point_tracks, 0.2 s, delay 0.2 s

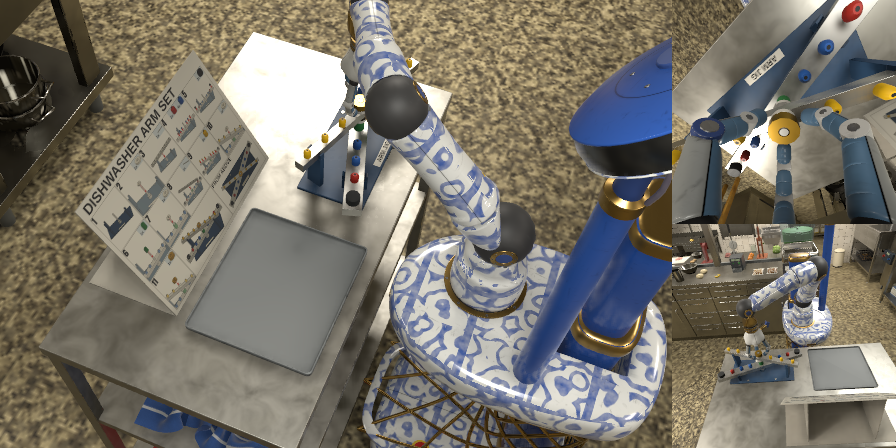R 52 -256 1649, -3 57 82, -100 -2 -3, 43, tips 0 -30 146, 26 15 147, -26 15 146. Base. Camera 1360, 3 -56 -83
0: (363.4, 57.4, 1.550)
1: (375.0, 100.3, 1.650)
2: (344.5, 99.6, 1.648)
3: (0.000, -0.030, 0.146)
4: (0.026, 0.015, 0.147)
5: (-0.026, 0.015, 0.146)
base: (0.000, 0.000, 0.000)

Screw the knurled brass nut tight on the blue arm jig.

0: (363.6, 57.4, 1.550)
1: (368.6, 92.2, 1.662)
2: (351.2, 107.5, 1.636)
3: (0.000, -0.027, 0.147)
4: (0.022, 0.012, 0.147)
5: (-0.023, 0.013, 0.147)
